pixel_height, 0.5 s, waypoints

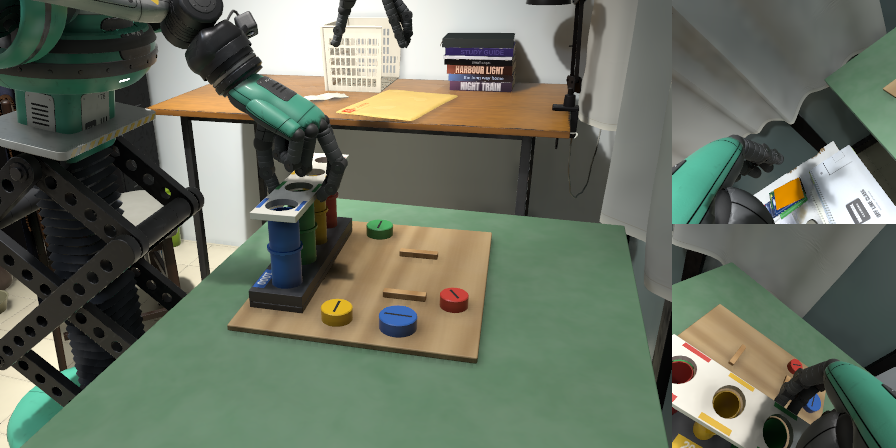R -51 251 697, 1 100 5, 96 1 -27, 46, tips 15 15 124, 24 77 125, 6 77 125, -10 43 56, -22 42 51. L 53 138 1107, 0 100 0, -96 0 26, 96, tips 15 12 123, 21 -106 124, 4 -106 125, -13 -107 122, -28 -104 102. Camera 378, -1 40 92, 100 3 0

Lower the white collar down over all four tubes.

R299195114500500500486t501524495i499488498m500487496r500500500l500500500 L368039240500500500500
